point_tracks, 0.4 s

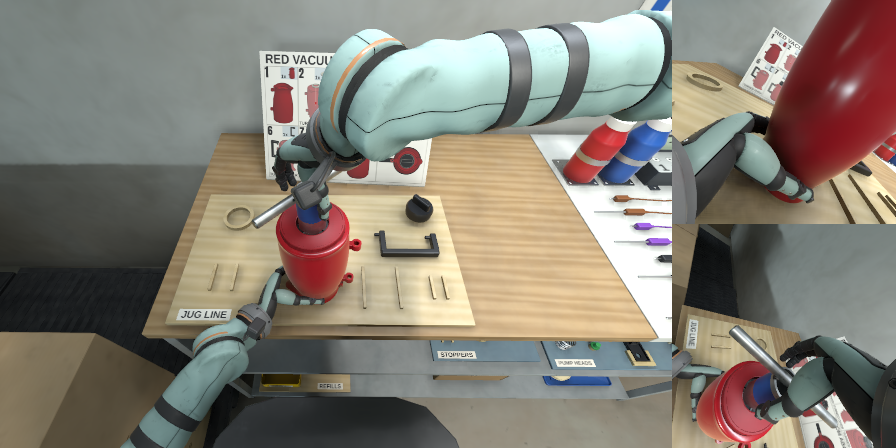R -42 -37 406, 0 61 79, -67 -58 45, 64, tips 13 1 104, 20 78 105, 5 78 105. L -44 110 585, 93 -8 36, 30 76 -58, 78, tips 10 3 105, 17 -88 103, 3 -86 106. Base. Head 0 48. Camera 1419, 0 -61 -79
0: (294.4, 116.2, 0.311)
1: (324.4, 213.6, 0.387)
2: (285.4, 179.6, 0.425)
3: (0.013, 0.001, 0.104)
4: (0.020, 0.078, 0.105)
5: (0.005, 0.078, 0.105)
10: (248.4, 289.5, 0.542)
11: (318.9, 302.4, 0.557)
12: (306.1, 258.7, 0.614)
13: (0.010, 0.003, 0.105)
14: (0.017, -0.088, 0.103)
15: (0.003, -0.086, 0.106)
base: (0.000, 0.000, 0.000)
head: (0.001, 0.838)

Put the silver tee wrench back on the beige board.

0: (298.6, 114.6, 0.312)
1: (325.8, 209.0, 0.391)
2: (290.2, 181.0, 0.422)
3: (0.013, 0.007, 0.104)
4: (0.020, 0.072, 0.105)
5: (0.005, 0.073, 0.105)
10: (248.3, 289.2, 0.541)
11: (317.8, 298.4, 0.561)
12: (307.0, 261.5, 0.609)
13: (0.014, -0.050, 0.097)
14: (0.018, -0.062, 0.105)
15: (0.003, -0.054, 0.102)
